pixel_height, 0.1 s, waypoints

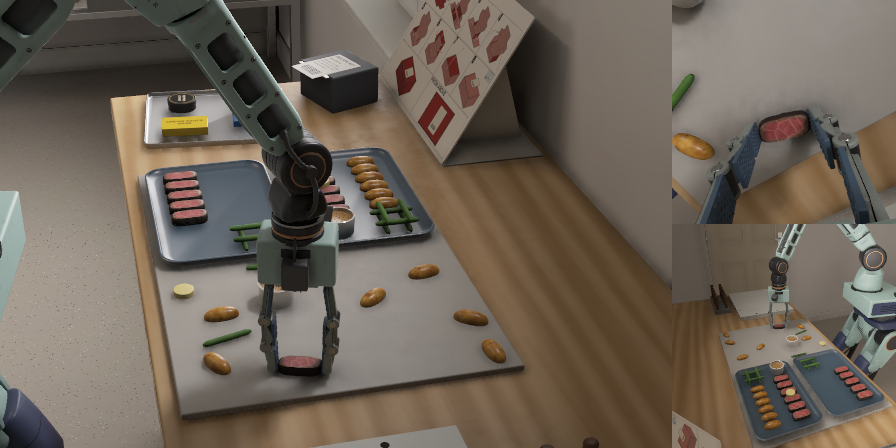R -43 859 1168, 0 100 0, 100 0 -7, 55. Base. Camera 894, 0 50 87, 100 0 0

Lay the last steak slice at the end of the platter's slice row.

R299353036501499499499 B500500500
